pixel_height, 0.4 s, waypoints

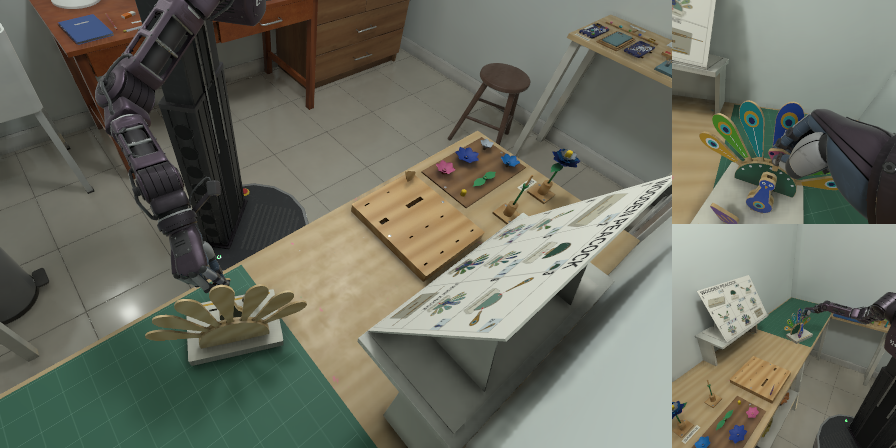R -162 636 364, 45 88 -11, 13 -19 -97, 0, tips 13 34 103, 20 43 106, 5 44 105, -8 35 47, -18 35 43. Base. Camera 791, 6 78 63, 100 -8 0

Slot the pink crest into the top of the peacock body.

R221280155500500500500t507537473i493477487m498479485r500499500l501499500 B500500500
